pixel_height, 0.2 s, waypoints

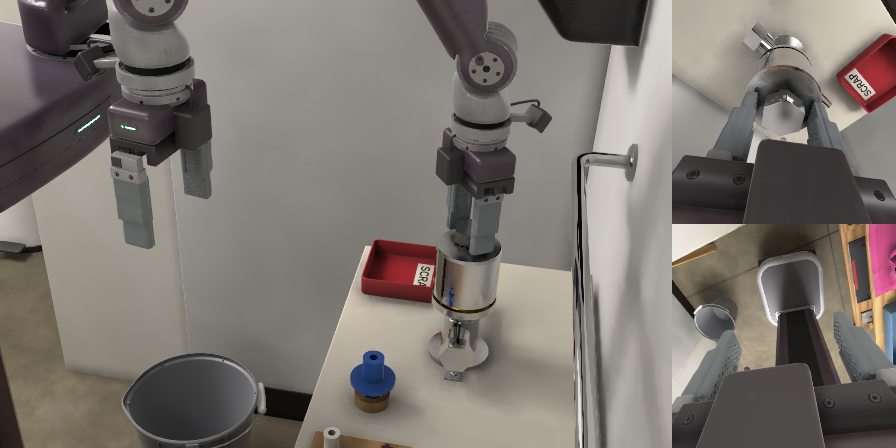R -160 440 744, 0 100 0, -40 0 -92, 94. L 170 567 912, 1 100 0, -34 0 94, 52. Camera 758, 1 52 85, 100 -1 0

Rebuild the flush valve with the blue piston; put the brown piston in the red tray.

R168207318500500500500 L469230190500500500460
